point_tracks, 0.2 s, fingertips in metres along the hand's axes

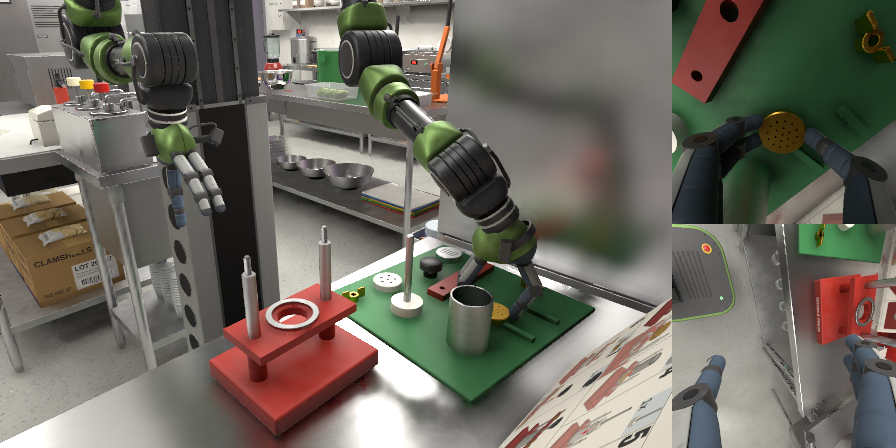R -228 -19 750, 29 96 5, 58 -14 -80, 126, tips 0 -75 146, 12 74 147, -12 74 147. L 252 133 735, 2 92 39, 96 9 -25, 43, tips 0 30 145, 12 -30 147, -12 -31 146. Camera 1307, -1 -92 -39
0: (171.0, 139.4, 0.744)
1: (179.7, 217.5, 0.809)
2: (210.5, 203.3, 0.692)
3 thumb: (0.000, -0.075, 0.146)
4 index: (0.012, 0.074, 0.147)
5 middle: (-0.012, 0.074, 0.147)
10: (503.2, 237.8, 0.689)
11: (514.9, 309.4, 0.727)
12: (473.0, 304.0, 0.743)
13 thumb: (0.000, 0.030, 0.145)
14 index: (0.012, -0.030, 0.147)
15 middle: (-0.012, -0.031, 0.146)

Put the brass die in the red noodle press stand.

0: (171.1, 139.4, 0.744)
1: (179.8, 217.5, 0.809)
2: (210.7, 203.3, 0.692)
10: (504.5, 226.3, 0.681)
11: (511.2, 298.7, 0.722)
12: (478.8, 294.6, 0.734)
13 thumb: (0.000, 0.014, 0.140)
14 index: (0.012, -0.016, 0.144)
15 middle: (-0.012, -0.017, 0.143)
